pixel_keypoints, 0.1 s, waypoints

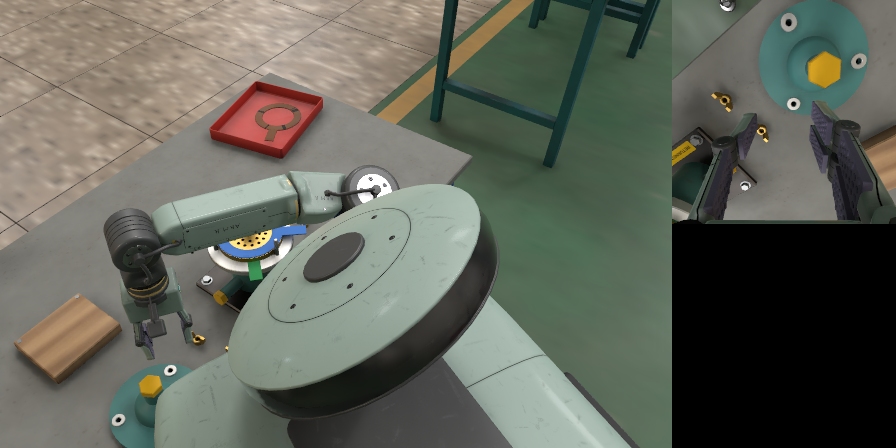R -287 195 1035, 0 70 71, -95 23 -22, 54. Base. Camera 1004, 0 -70 -71

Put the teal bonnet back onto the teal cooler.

R299644480338696483295718480 B500500500
